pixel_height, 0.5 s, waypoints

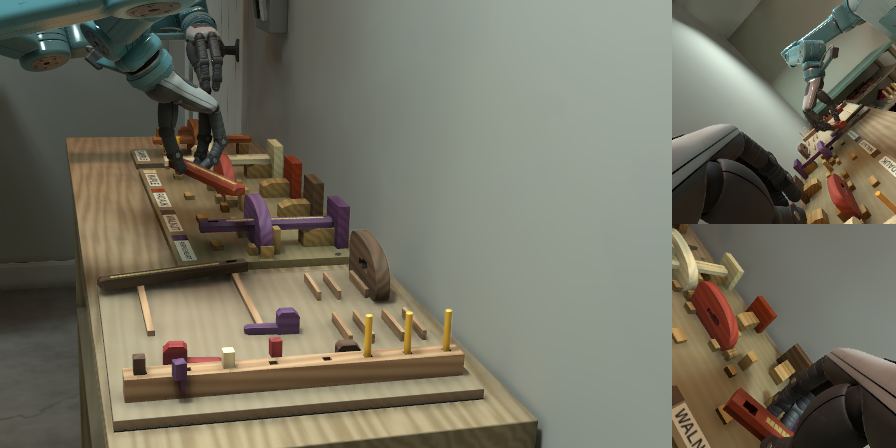R -190 315 1340, 4 100 -1, 84 -3 54, 14, tips 14 32 124, 24 60 127, 6 62 125. L -212 260 1699, 20 85 -49, -31 53 79, 5, tips 15 -37 124, 21 -56 125, 4 -57 125. Base. Camera 424, 1 28 96, 100 -4 0

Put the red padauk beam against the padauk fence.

R152149108500418500486t503515496i497488496m500495498 L207085164500500500501t500500500i500500500m500500499 B500500500
